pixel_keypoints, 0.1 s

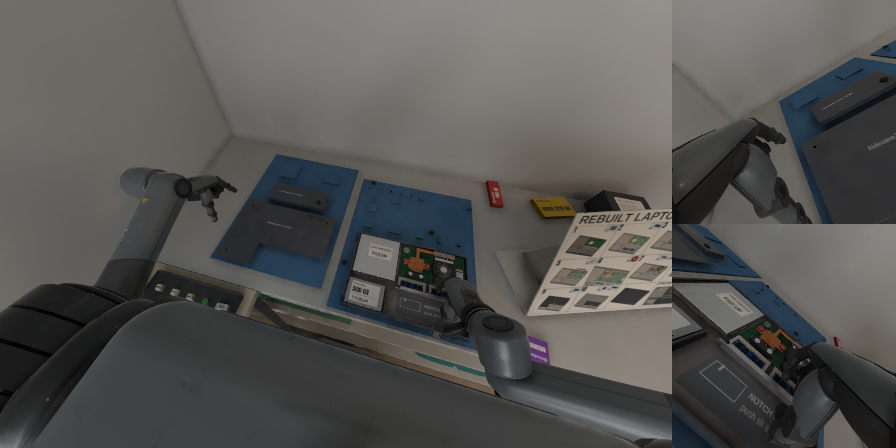R 279 202 591, 1 50 86, 19 -85 49, 18, tips 17 22 108, 26 70 109, 6 44 75, -13 40 67. L -357 -68 706, 13 55 83, -18 83 -52, 71, tips 17 13 122, 29 -104 124, 6 -44 75, -13 -40 67. Base. Head 15 57. Camera 641, 0 -55 -84

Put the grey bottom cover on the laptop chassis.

R625595500t500500500i500499499m500500500r500500500 L368435535385489535396459526t500500500i500498500m500500500r500500500 B500500500 E501500
